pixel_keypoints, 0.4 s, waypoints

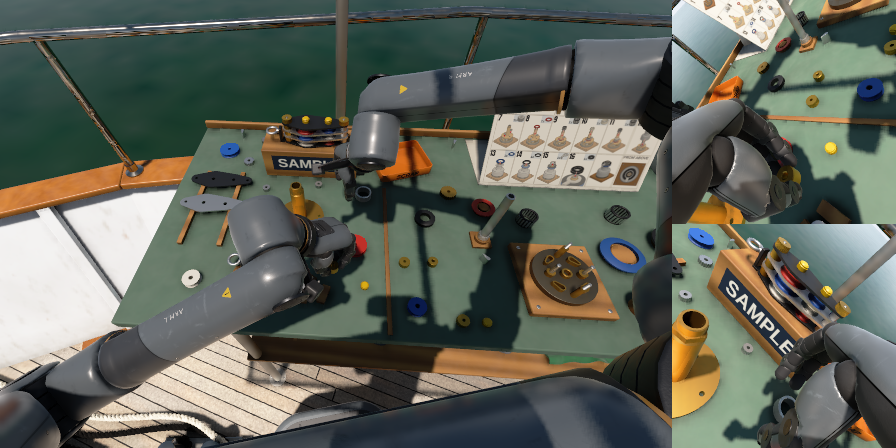R 23 -89 675, 0 59 81, -18 -79 58, 47, tips 17 14 124, 26 78 125, 6 78 125, -13 40 66. L -7 77 565, -2 60 80, -74 53 -42, 13, tips 17 -33 123, 25 -62 125, 6 -62 125, -13 -41 57. Base. Head -10 54. Camera 609, 0 -59 -81

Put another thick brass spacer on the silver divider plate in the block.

R511375500512458497506422502t499500500i500501500m500499500r500500500 L442473533446538531453527524t503482494i499510497m500508496r500500500 B500500500
